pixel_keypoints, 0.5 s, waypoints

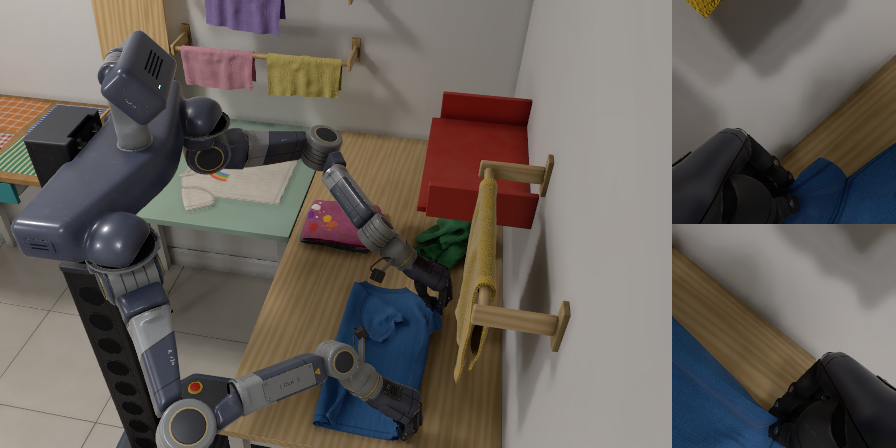R 142 408 1290, 14 78 61, 97 1 -25, 0, tips 14 38 125, 22 50 126, 4 49 126, -13 47 122, -28 49 109. L 239 198 1476, 24 80 56, -90 -3 44, 0, tips 16 -40 124, 22 -54 127, 2 -47 126, -13 -47 122, -27 -49 109. Base. Camera 1982, 0 -77 -64

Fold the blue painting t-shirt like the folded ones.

R546734502555788500564787498t505535482i497478490m501491495r500501500l500500500 L560558502570614501579613502t504466482i497523490m503510494r500499500l500500500
